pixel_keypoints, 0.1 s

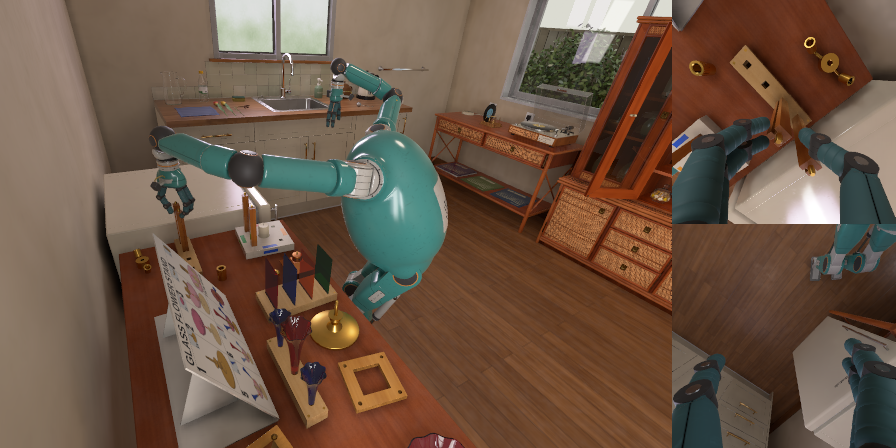R -6 -492 1632, -8 86 51, -27 47 -84, 126, tips 0 -75 146, 12 74 147, -12 74 147. L -507 -42 1097, -7 86 51, -97 -18 17, 31, tips 0 25 146, 12 -23 146, -12 -24 146. Base. Camera 737, 8 -86 -51

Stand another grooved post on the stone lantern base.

R500305500i500500500m500500500 L335430503337480502348483504t500500500i500500500m500500500 B500500500
